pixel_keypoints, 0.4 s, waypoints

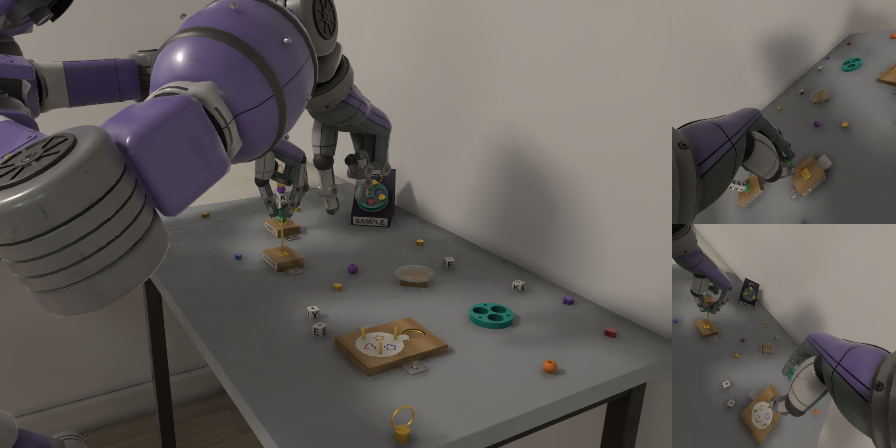R 13 -32 752, 0 94 34, 63 -27 73, 22, tips 15 21 124, 15 73 125, 6 43 74, -10 40 66. L -84 -26 1020, 0 94 34, -94 11 -32, 5, tips 15 -34 125, 24 -53 126, 6 -55 125, -11 -42 56. Base. Camera 1214, 0 -94 -34

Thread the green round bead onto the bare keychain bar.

R510299500498464498522449502t500500500i500500500m500500500r500500500 L445401515440513515452510513t501490497i498505498m500504498r500500501 B500500500
